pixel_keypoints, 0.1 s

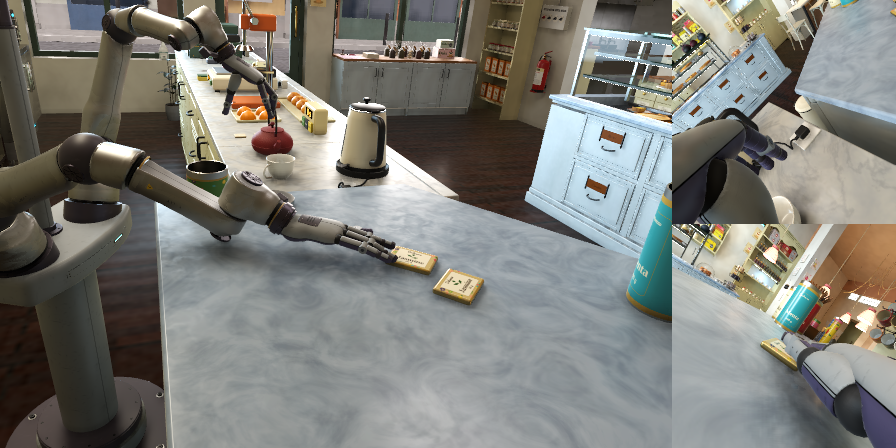R 17 94 983, 38 85 35, 89 -24 -39, 27, tips 61 114 82, 33 157 108, 6 160 121, -22 160 106. L -243 -313 1379, -6 90 43, -100 -5 -5, 106, tips 17 12 136, 28 -115 137, 5 -116 138, -18 -116 134. Camera 1473, 6 -90 -43

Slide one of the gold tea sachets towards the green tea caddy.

R484486514497567509518559510t500500500i500500500m500500500r500500500 L412265500t500499501i500500500m500500500r500500500
